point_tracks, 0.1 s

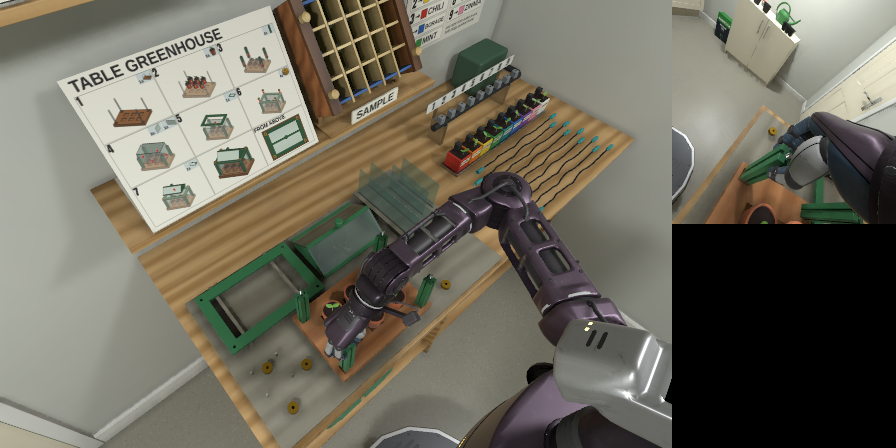R 21 244 789, 2 62 78, -81 47 -36, 17, tips 12 22 105, 20 51 106, 5 53 105, -9 36 47, -18 35 43. Base. Camera 926, 2 -60 -80
0: (345.8, 321.6, 0.695)
1: (353.1, 342.5, 0.796)
2: (338.0, 353.6, 0.783)
3: (0.012, 0.022, 0.105)
4: (0.020, 0.051, 0.106)
5: (0.005, 0.053, 0.105)
6: (-0.009, 0.036, 0.047)
7: (-0.018, 0.035, 0.043)
base: (0.000, 0.000, 0.000)

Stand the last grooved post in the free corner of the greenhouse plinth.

0: (345.9, 323.4, 0.701)
1: (350.2, 346.0, 0.799)
2: (341.2, 352.5, 0.791)
3: (0.014, 0.038, 0.100)
4: (0.018, 0.042, 0.103)
5: (0.005, 0.047, 0.102)
6: (-0.009, 0.035, 0.047)
